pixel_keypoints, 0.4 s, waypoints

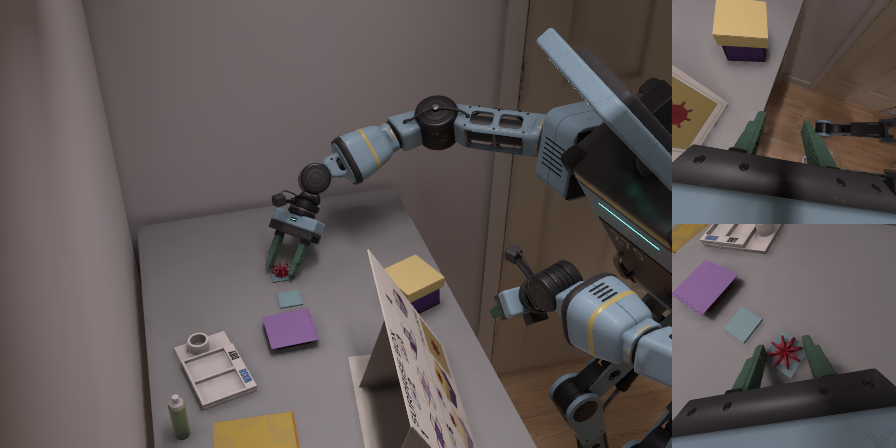R -121 95 1901, -34 94 -7, -85 -28 45, 51. L 334 162 1642, -19 28 94, 94 -22 25, 50. Base. Camera 1993, -3 -82 -58

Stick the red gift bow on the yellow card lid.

R464487500457568501434556499 L696606500
